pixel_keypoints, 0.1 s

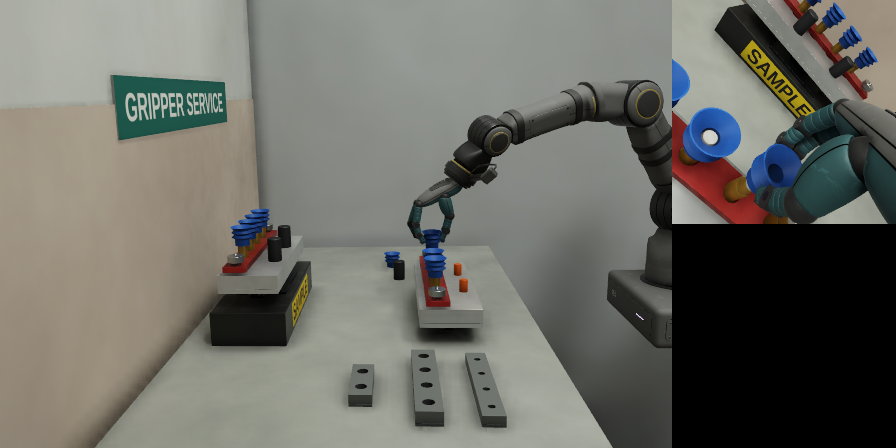R 182 25 1227, 3 98 20, -100 1 9, 23, tips 12 22 104, 20 57 105, 5 57 105. Base. Camera 413, -3 -98 -20

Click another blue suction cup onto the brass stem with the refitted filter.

R594430501601523502587523501t502520494i499490497m500490496
